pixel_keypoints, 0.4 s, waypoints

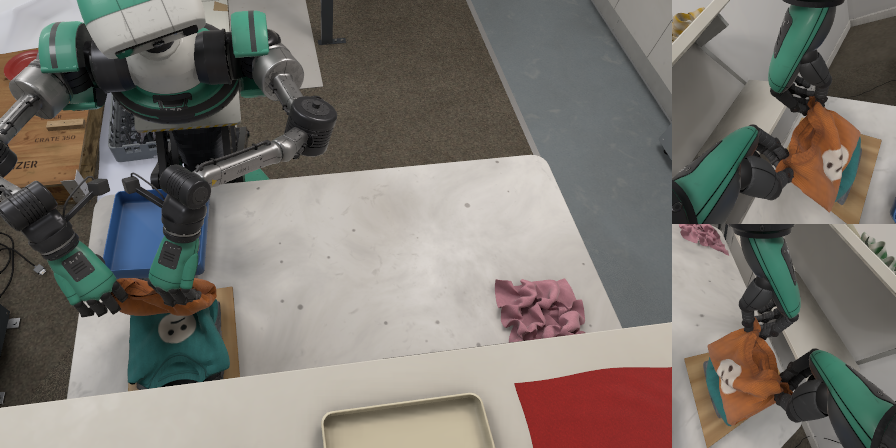R -401 127 916, -8 48 87, 69 66 -30, 0, tips 17 44 122, 23 58 126, 4 56 125, -12 51 122, -28 54 109. L -283 111 930, 3 45 89, 39 -83 40, 1, tips 16 -42 122, 22 -58 126, 4 -57 126, -13 -52 121, -28 -53 110. Base. Camera 1093, 2 -53 -85

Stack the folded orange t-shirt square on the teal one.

R264590540282620536288632536t502525487i497483493m501492496r500500500 L329579541352607535348617537t503474487i498519492m500510495r500500500l500500500
